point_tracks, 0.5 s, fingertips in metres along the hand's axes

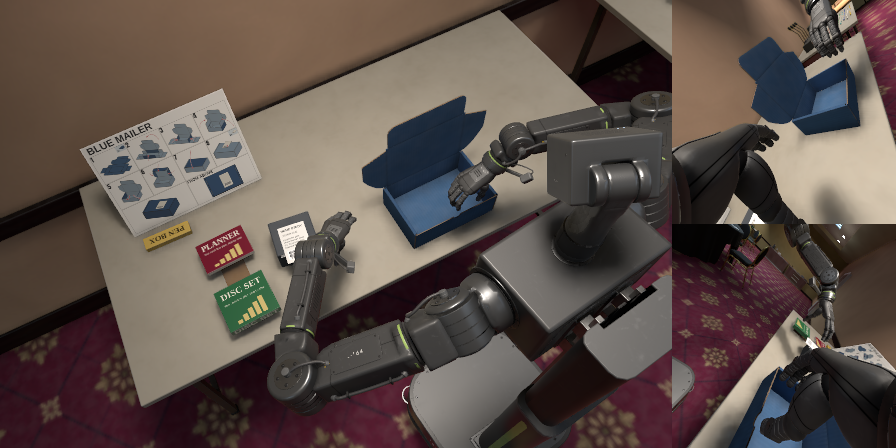R 339 -57 1362, 1 53 85, -92 34 -21, 48, tips 13 9 104, 18 70 106, 3 70 105, -11 70 102, -23 72 92. L 22 43 1342, 15 34 93, -33 90 -28, 81, tips 12 21 98, 18 -100 98, 3 -100 99, -11 -101 96, -23 -95 80. Base. Camera 2112, -9 -49 -87
0: (477.5, 172.3, 1.260)
1: (478.7, 196.4, 1.369)
2: (455.6, 205.4, 1.355)
3 thumb: (0.013, 0.009, 0.104)
4 index: (0.018, 0.070, 0.106)
5 middle: (0.003, 0.070, 0.105)
6 ring: (-0.011, 0.070, 0.102)
7 little: (-0.023, 0.072, 0.092)
10: (337.1, 224.0, 1.231)
11: (337.2, 258.4, 1.328)
12: (350.3, 222.2, 1.356)
13 thumb: (0.012, 0.021, 0.098)
14 index: (0.018, -0.100, 0.098)
15 middle: (0.003, -0.100, 0.099)
16 ring: (-0.011, -0.101, 0.096)
17 little: (-0.023, -0.095, 0.080)
base: (0.000, 0.000, 0.000)

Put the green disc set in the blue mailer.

0: (476.9, 172.8, 1.259)
1: (478.2, 196.8, 1.368)
2: (455.1, 205.8, 1.354)
3 thumb: (0.013, 0.009, 0.105)
4 index: (0.017, 0.070, 0.106)
10: (336.4, 224.7, 1.230)
11: (336.6, 259.1, 1.328)
12: (349.7, 222.9, 1.356)
13 thumb: (0.013, 0.022, 0.097)
14 index: (0.018, -0.101, 0.098)
15 middle: (0.004, -0.100, 0.099)
17 little: (-0.024, -0.098, 0.078)
base: (0.018, 0.146, -0.040)
